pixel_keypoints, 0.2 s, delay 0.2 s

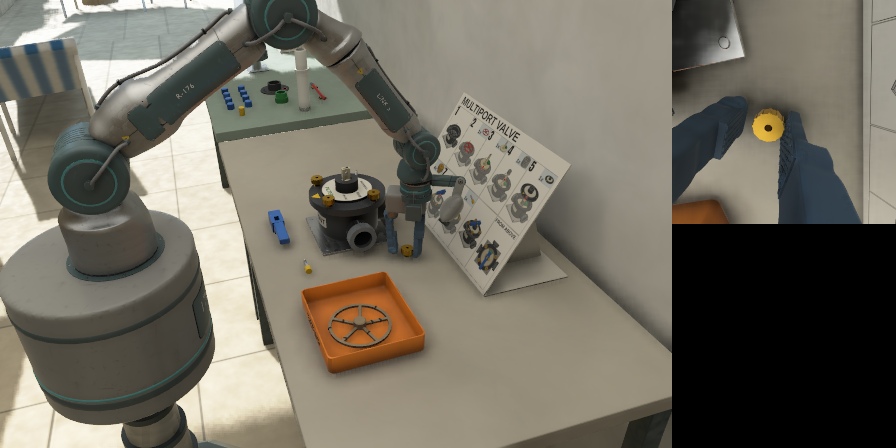R 171 56 1279, 5 85 53, 98 6 -19, 34. Base. Camera 749, -5 -85 -53

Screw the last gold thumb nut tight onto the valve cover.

R576466500565535500586537501 B500500500
